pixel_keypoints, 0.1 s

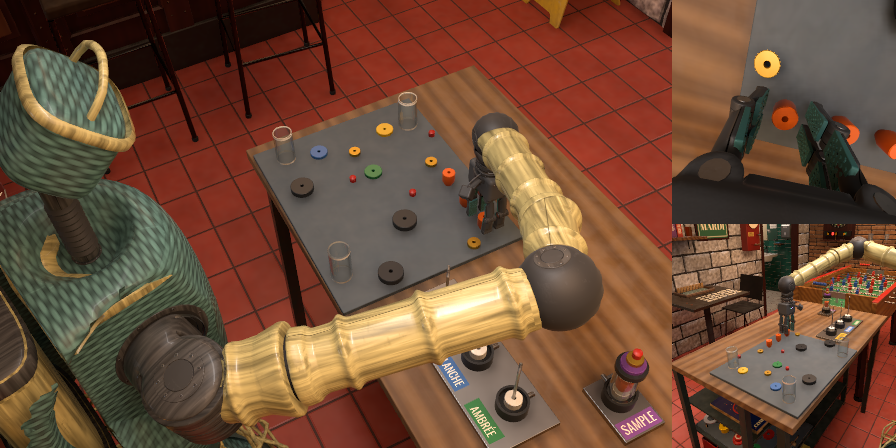R 318 -19 1607, 7 64 76, -43 -67 60, 46. Base. Camera 2124, -7 -65 -76

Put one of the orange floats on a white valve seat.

R652428500652495506642477495 B500500500
